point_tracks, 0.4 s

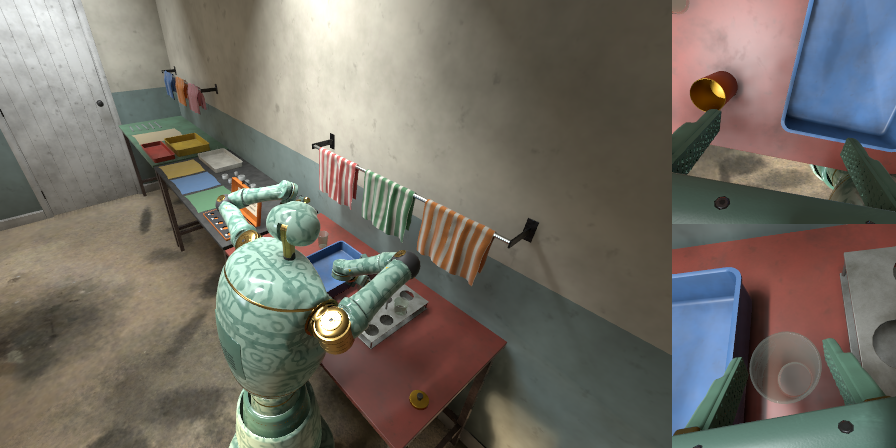R 118 240 1466, 45 31 84, 75 37 -55, 69. L -202 40 1499, -2 84 55, 63 44 -64, 110. Base. Camera 1084, 2 -84 -55
0: (351.0, 273.3, 1.365)
1: (354.3, 273.9, 1.490)
2: (370.8, 283.5, 1.441)
10: (287.8, 208.6, 1.433)
11: (297.5, 238.8, 1.457)
12: (281.5, 225.5, 1.541)
base: (0.000, 0.000, 0.000)

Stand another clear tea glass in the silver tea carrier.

0: (351.4, 274.3, 1.370)
1: (354.6, 274.7, 1.495)
2: (371.1, 284.3, 1.446)
10: (287.7, 208.6, 1.433)
11: (297.5, 238.8, 1.457)
12: (281.5, 225.5, 1.540)
